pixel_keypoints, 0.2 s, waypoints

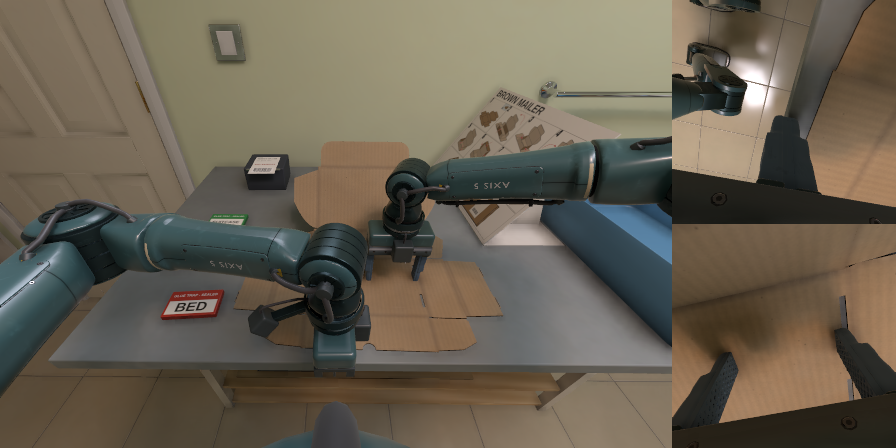R 114 101 530, 0 79 61, 100 1 -2, 84. L -3 202 392, -1 79 61, -2 -61 79, 0. Base. Head 0 38. Camera 418, 0 -79 -61

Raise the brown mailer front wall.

R561512520527579518581580515 L496634525497690523497715515 B500500500
